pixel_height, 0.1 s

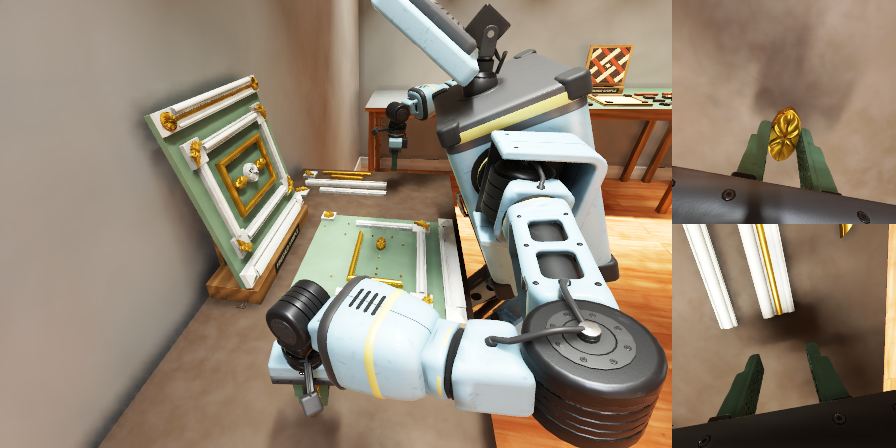R 212 525 1231, -1 100 0, 19 0 98, 44. L -64 549 307, 0 100 0, -100 0 6, 27. Base. Camera 623, -3 54 84, 100 5 0

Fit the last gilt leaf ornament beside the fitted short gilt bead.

L323369085500502500490 B500500500
